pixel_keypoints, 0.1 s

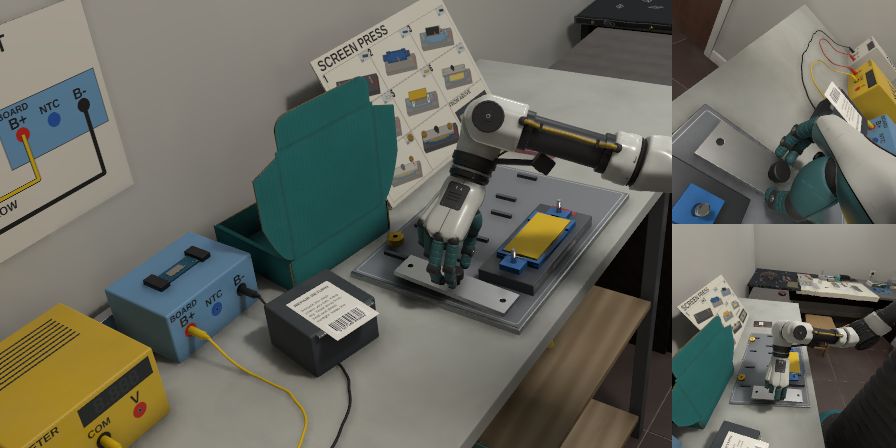R 181 69 1217, 6 82 56, -61 48 -63, 36, tips 15 21 125, 24 72 125, 6 72 125, -10 40 66, -21 40 59. Base. Camera 771, -12 -84 -53

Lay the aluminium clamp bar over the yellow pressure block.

R620466499629551500609581498t500500500i500500500m500500500r500500500l500500500 B500500500
